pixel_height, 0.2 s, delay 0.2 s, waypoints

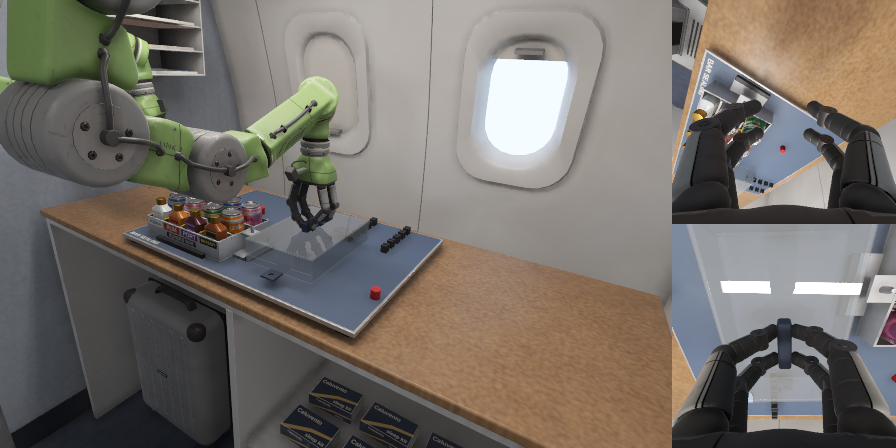R -35 322 798, 0 100 0, -87 0 50, 10, tips 19 -12 146, 18 14 146, -18 13 146, -18 -12 146. L -460 247 1045, 18 98 1, -4 0 100, 49, tips 19 32 146, 18 -33 146, -18 -33 146, -18 33 146. Base. Camera 435, 2 38 93, 100 -5 0

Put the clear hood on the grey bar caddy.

R302185189500484500490t500523489i500468482m500471484r500530483 L159152187500502500499t500500500i500500500m500500500r500500500 B500500500
